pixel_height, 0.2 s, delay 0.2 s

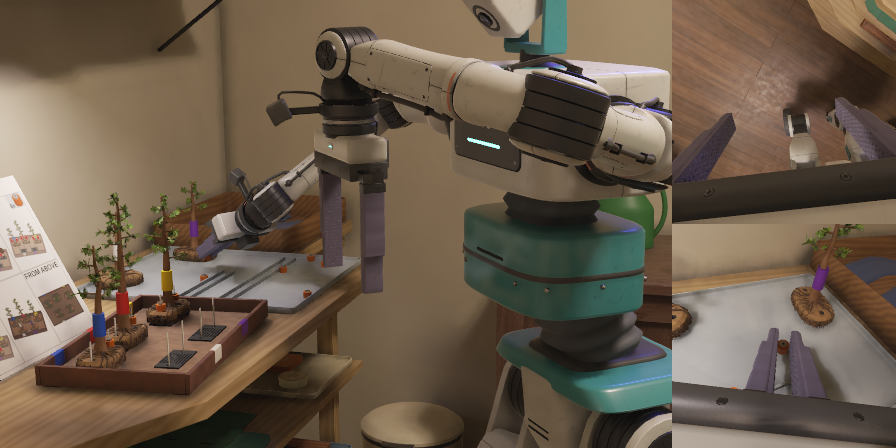R -273 510 2234, -57 50 65, 75 0 66, 15. L 12 328 1318, 0 100 0, -33 0 94, 128. Base. Camera 559, 0 20 98, 100 2 0

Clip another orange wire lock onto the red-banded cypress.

R214247075500495500485 L350268231 B500500500
